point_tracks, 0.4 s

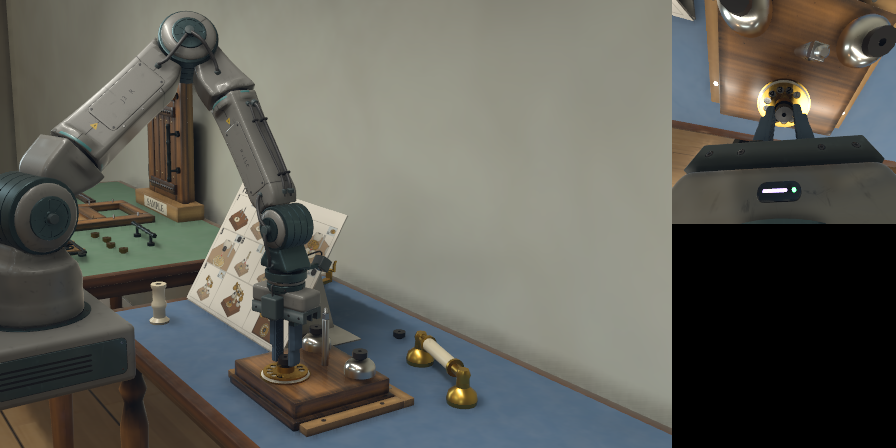R -84 221 1366, -2 97 23, 80 15 -58, 25. Base. Camera 606, 2 -97 -23
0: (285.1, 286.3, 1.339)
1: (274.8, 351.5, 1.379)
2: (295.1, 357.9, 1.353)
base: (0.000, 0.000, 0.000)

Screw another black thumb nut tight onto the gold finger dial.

0: (285.5, 286.2, 1.340)
1: (284.2, 350.9, 1.383)
2: (285.6, 358.5, 1.350)
